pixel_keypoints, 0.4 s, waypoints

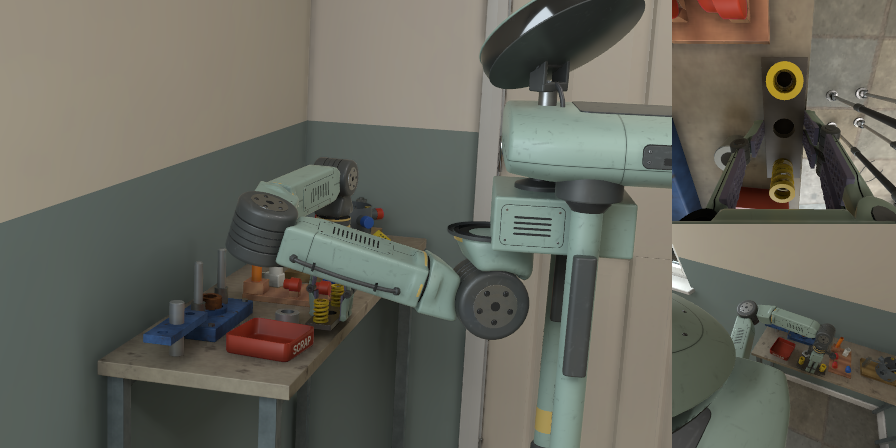R -11 155 2082, -4 98 20, 97 9 -24, 47. Base. Camera 600, 4 -98 -20

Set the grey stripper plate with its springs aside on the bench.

R495537501478628500507633501 B500500500
